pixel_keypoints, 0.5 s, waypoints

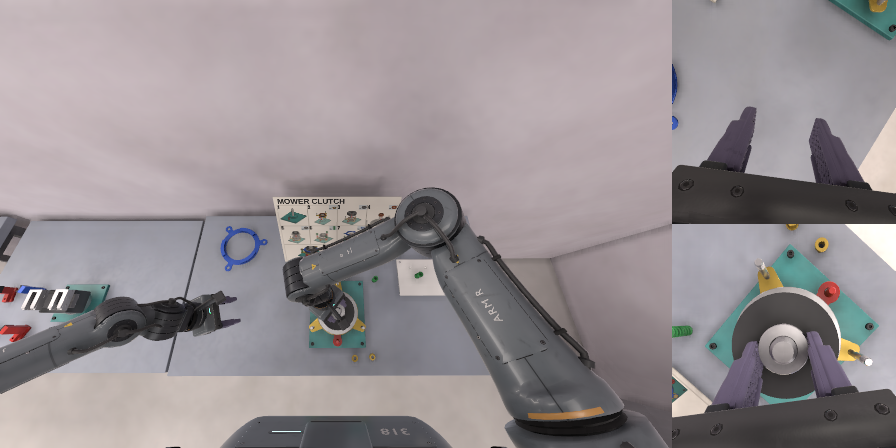R 1 275 712, 27 56 78, -62 73 -31, 46. L -320 269 693, 33 26 91, 34 87 -37, 55. Base. Head 0 67. Camera 901, 0 -39 -92

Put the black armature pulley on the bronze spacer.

R488610501507611504492644497 L362634500398647500394610500 B500500500
